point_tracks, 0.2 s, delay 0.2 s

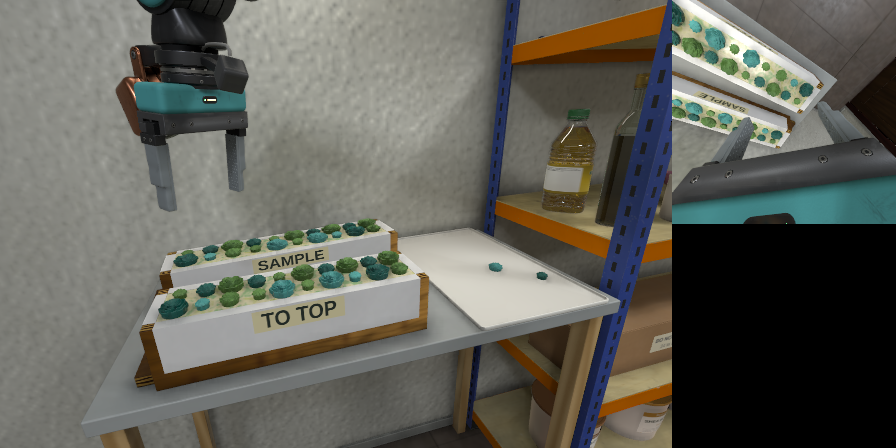R -164 -43 407, -6 92 39, -53 30 -80, 90. Camera 334, -5 -94 -33
0: (193.2, 84.3, 0.360)
1: (237.6, 180.0, 0.451)
2: (162.0, 199.4, 0.363)

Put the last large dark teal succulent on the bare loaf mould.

0: (199.5, 55.6, 0.366)
1: (249.8, 156.9, 0.449)
2: (176.7, 170.9, 0.361)
